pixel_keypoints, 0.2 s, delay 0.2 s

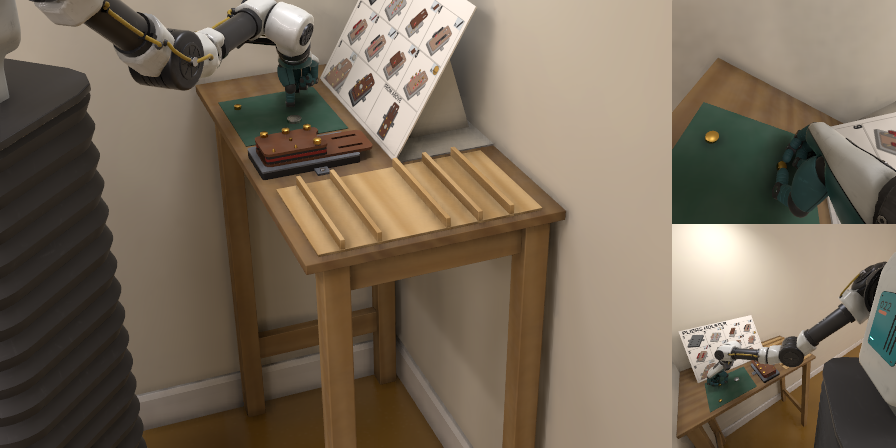R -88 -239 2146, 4 87 49, 2 -50 87, 3, tips 17 33 106, 18 58 107, 7 44 73, -10 40 65, -22 39 59. Base. Camera 851, -4 -87 -50

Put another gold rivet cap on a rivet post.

R452227497455315499456310496t501501499i500497499m500500495r500500495l501501496 B500500500
